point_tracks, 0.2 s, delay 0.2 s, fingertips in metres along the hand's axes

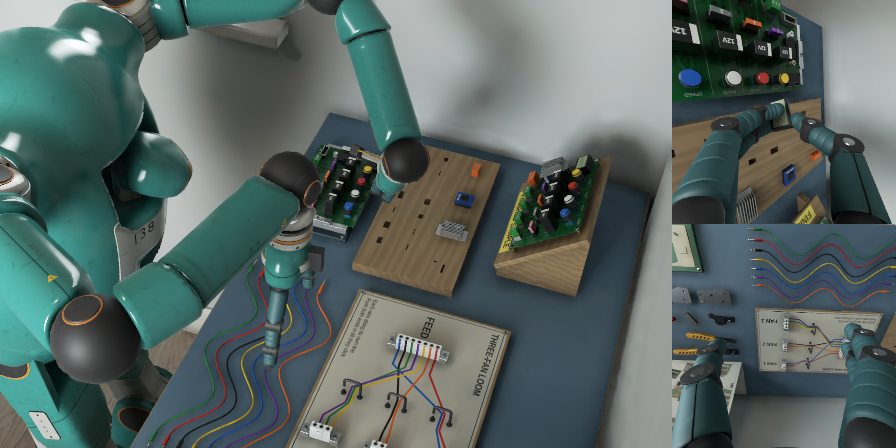R -66 122 1479, -5 73 68, 24 -65 72, 126, tips 0 -75 146, 12 74 147, -12 74 147. L 94 -90 1980, -6 4 100, 41 -91 6, 11, tips 0 15 145, 12 -8 144, -12 -18 147. Base. Camera 1357, 5 -73 -68
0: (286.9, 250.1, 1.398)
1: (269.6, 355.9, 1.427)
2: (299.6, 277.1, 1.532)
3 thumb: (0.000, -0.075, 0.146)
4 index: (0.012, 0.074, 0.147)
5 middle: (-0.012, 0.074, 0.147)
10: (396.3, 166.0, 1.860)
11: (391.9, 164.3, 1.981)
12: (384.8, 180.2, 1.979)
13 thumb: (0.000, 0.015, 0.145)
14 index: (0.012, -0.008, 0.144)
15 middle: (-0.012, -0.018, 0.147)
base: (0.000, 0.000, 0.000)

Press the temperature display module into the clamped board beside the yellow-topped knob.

10: (390.3, 158.0, 1.872)
11: (389.0, 160.5, 1.992)
12: (381.6, 168.8, 1.991)
13 thumb: (0.000, 0.001, 0.139)
14 index: (0.012, -0.008, 0.145)
15 middle: (-0.012, 0.003, 0.138)
